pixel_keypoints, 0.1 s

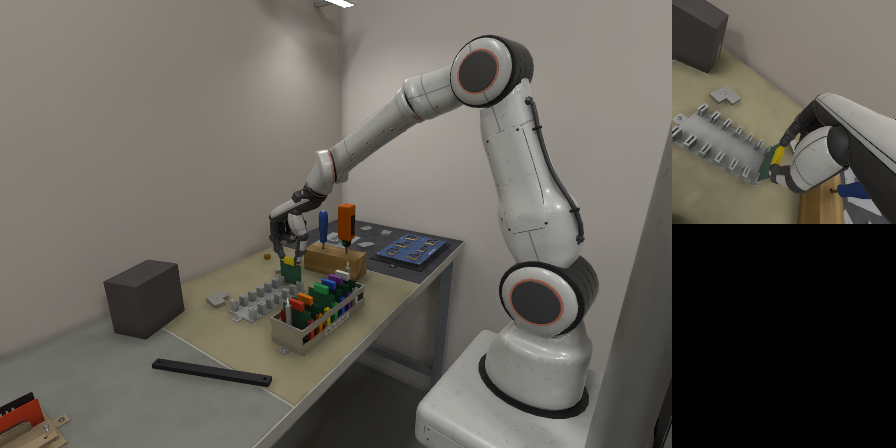R -130 87 1007, 1 95 31, -82 -17 55, 20, tips 22 38 177, 22 97 178, 9 61 105, -14 57 94, -30 55 84. Base. Camera 494, -1 -95 -30

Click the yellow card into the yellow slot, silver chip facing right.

R451485501458547503449543499t500502499i500498500m500501500r500500499l500500501 B500500500
